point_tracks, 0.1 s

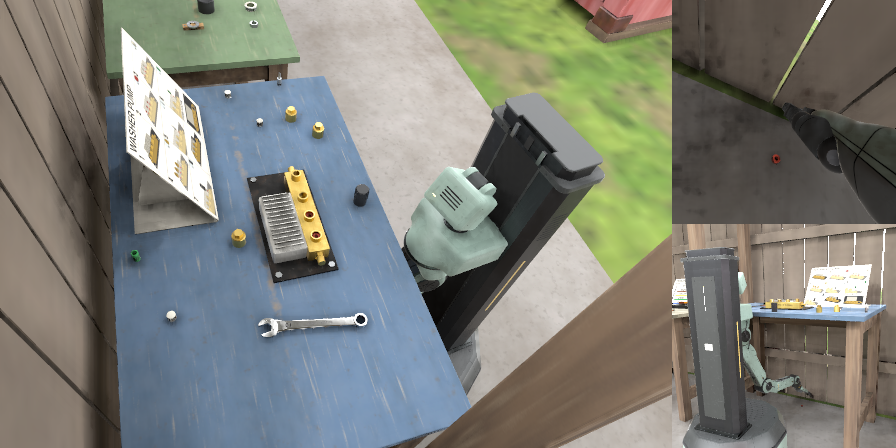R -457 561 1727, -3 65 76, -100 1 -5, 35, tips 69 124 89, 34 172 116, 6 183 121, -23 173 117. Base. Camera 1817, 11 -59 -80
0: (201.1, 365.8, 1.636)
1: (214.8, 380.0, 1.728)
2: (199.3, 380.4, 1.725)
3: (0.069, 0.124, 0.089)
4: (0.034, 0.172, 0.116)
5: (0.006, 0.183, 0.121)
6: (-0.023, 0.173, 0.117)
base: (0.000, 0.000, 0.000)

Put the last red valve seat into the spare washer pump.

0: (200.6, 366.5, 1.641)
1: (211.4, 379.0, 1.738)
2: (195.9, 378.9, 1.731)
